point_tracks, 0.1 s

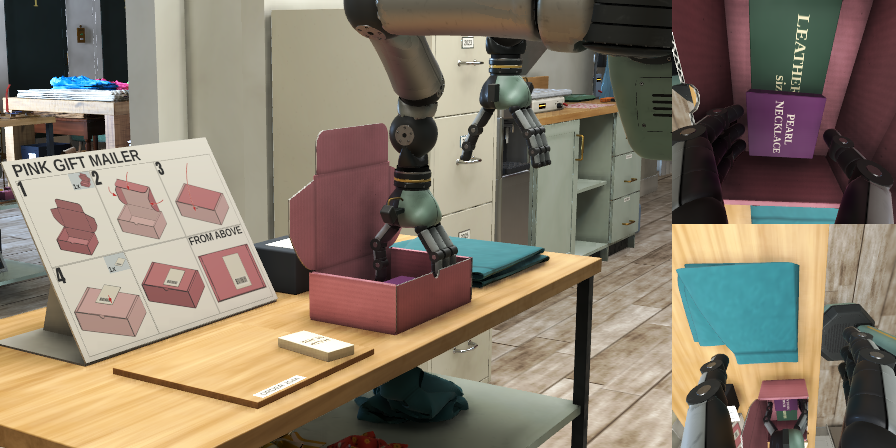R 305 -125 1919, 0 98 18, 83 10 -55, 126, tips 0 -75 145, 23 74 147, 0 74 147, -23 74 147. L 121 86 1708, -1 98 18, -83 -11 55, 92, tips 0 56 145, 23 -53 147, 0 -53 147, -23 -53 147. Camera 433, 0 -98 -18
0: (503.9, 88.1, 1.897)
1: (466.3, 151.9, 1.958)
2: (539.9, 156.9, 1.879)
3: (0.000, -0.075, 0.145)
4: (0.023, 0.074, 0.147)
5: (0.000, 0.074, 0.147)
6: (-0.023, 0.074, 0.147)
10: (411.0, 202.9, 1.685)
11: (380.2, 271.1, 1.738)
12: (439.8, 280.6, 1.677)
13: (0.000, 0.056, 0.145)
14: (0.023, -0.053, 0.147)
15: (0.000, -0.053, 0.147)
16: (-0.023, -0.053, 0.147)

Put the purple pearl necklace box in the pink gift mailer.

0: (504.0, 88.1, 1.897)
1: (466.3, 151.9, 1.958)
2: (539.9, 156.9, 1.879)
10: (411.1, 202.8, 1.685)
11: (380.6, 271.1, 1.738)
12: (439.6, 280.5, 1.677)
14: (0.023, -0.055, 0.147)
15: (0.000, -0.053, 0.146)
16: (-0.023, -0.054, 0.146)
